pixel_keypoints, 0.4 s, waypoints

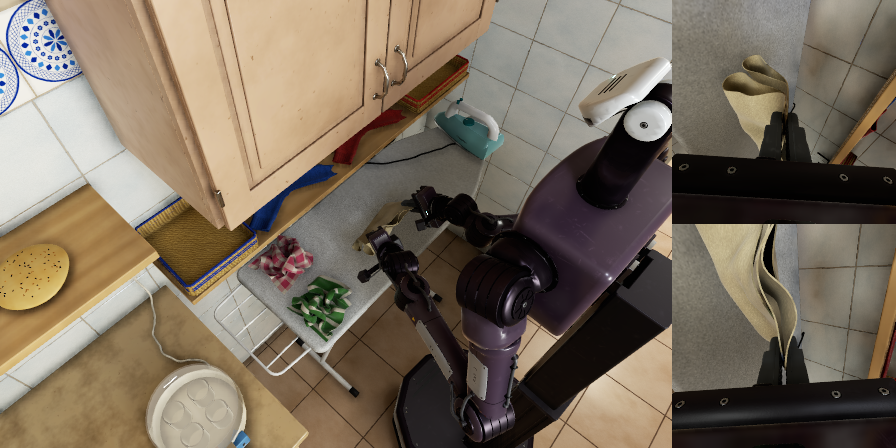R 207 -55 1375, -53 -9 84, -46 -80 -38, 4. L 102 38 1311, -26 -29 92, -46 -80 -38, 4. Base. Camera 2140, -2 -58 -81

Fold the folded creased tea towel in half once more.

R583454508559460509557454512 L536520509522502513525508510 B500500500
